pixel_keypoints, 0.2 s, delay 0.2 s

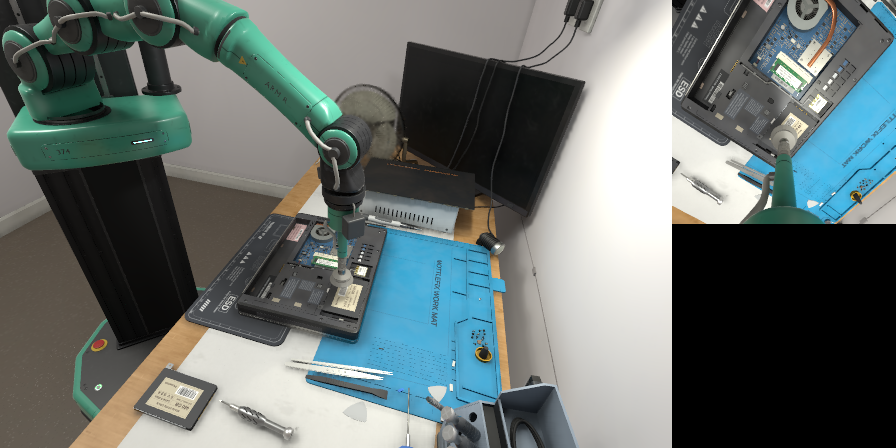R 11 105 678, -1 82 57, 90 -24 36, 40. Camera 548, 3 -82 -57

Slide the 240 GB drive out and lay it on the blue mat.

R506511508490593507518579507
